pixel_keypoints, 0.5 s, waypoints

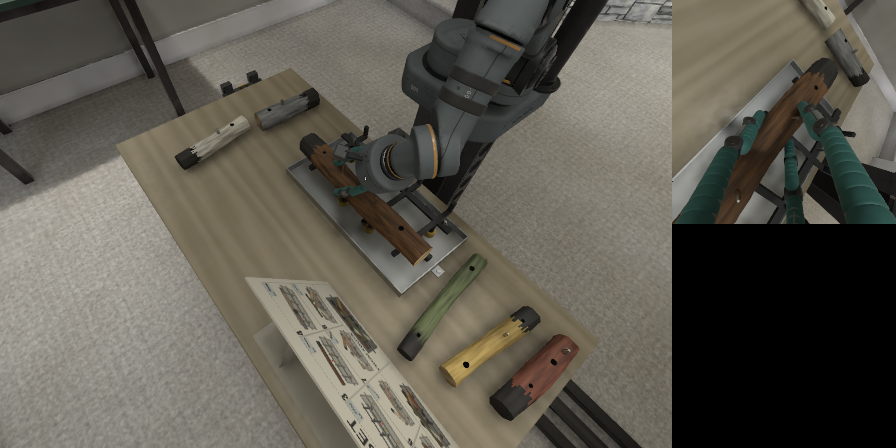R 24 -107 760, -41 0 91, -48 -85 -21, 60. Base. Camera 714, 4 -51 -86

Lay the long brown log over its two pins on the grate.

R536417500519458503499399497 B500500500
